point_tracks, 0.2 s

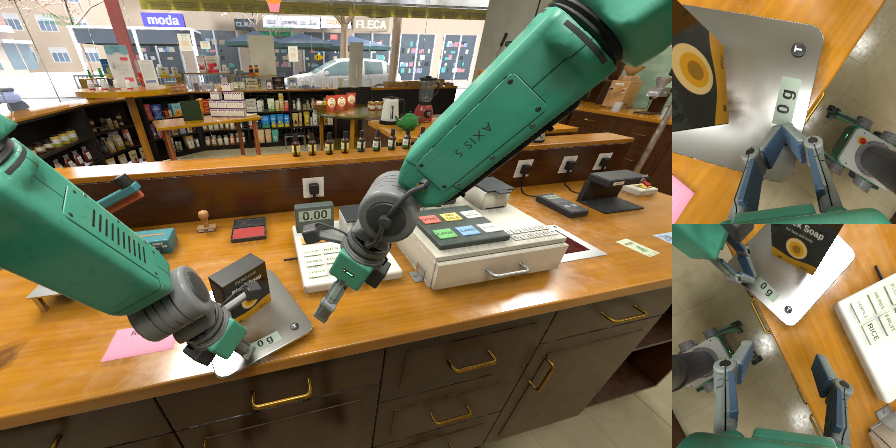R -6 130 494, -36 71 60, 42 -45 78, 70. L -168 237 527, 20 62 75, 85 26 -45, 0. Base. Camera 441, 0 -86 -50
0: (359.7, 253.0, 0.422)
1: (319.7, 315.5, 0.459)
2: (342.0, 281.4, 0.530)
10: (210.9, 327.1, 0.437)
11: (249.1, 351.7, 0.523)
12: (241.5, 346.7, 0.532)
base: (0.000, 0.000, 0.000)

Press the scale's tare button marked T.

0: (358.8, 252.9, 0.423)
1: (319.0, 315.2, 0.460)
2: (341.4, 281.3, 0.531)
10: (211.6, 327.9, 0.439)
11: (249.7, 352.4, 0.524)
12: (242.1, 347.4, 0.533)
